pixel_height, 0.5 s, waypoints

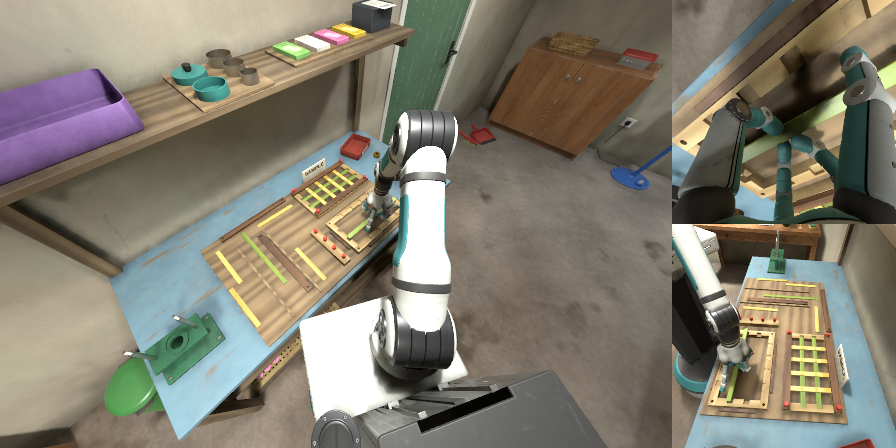R 180 832 646, 0 100 0, -70 0 71, 16, tips 0 -15 132, 93 -30 143, 10 13 131, -9 13 132, -97 -32 142. Base. Camera 881, 0 82 58, 100 0 0

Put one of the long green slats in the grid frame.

R374215032501499500485t500504497i500500500m500499499r499498500l495499496
